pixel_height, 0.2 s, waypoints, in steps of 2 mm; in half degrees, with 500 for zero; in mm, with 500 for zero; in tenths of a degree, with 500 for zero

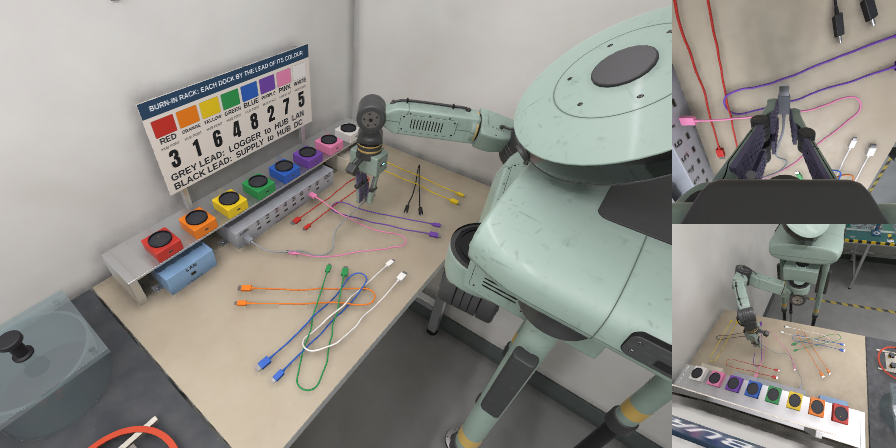R 80 647 830, 0 100 0, 78 0 -63, 14. Base. Camera 1582, 0 67 74, 100 1 0

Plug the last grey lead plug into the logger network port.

R356195475500482500493 B500500500
